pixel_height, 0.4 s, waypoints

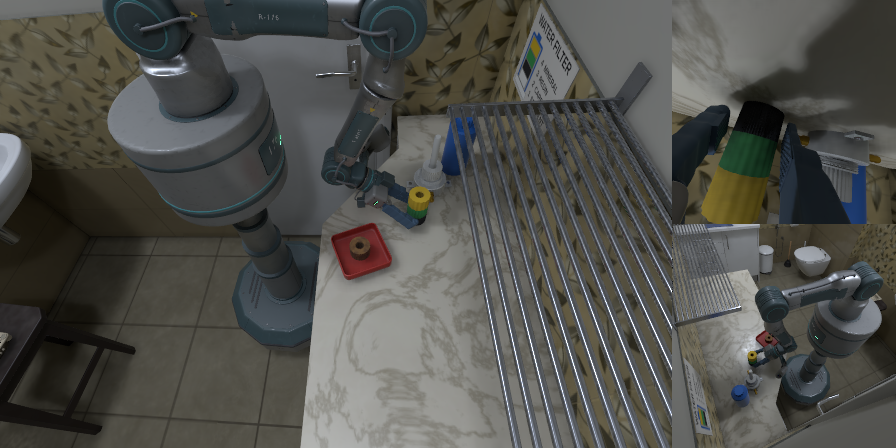R 145 770 577, 82 57 -10, 12 0 99, 64. Camera 798, -8 83 56, 100 10 0

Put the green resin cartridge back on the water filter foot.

R415203025500500500500
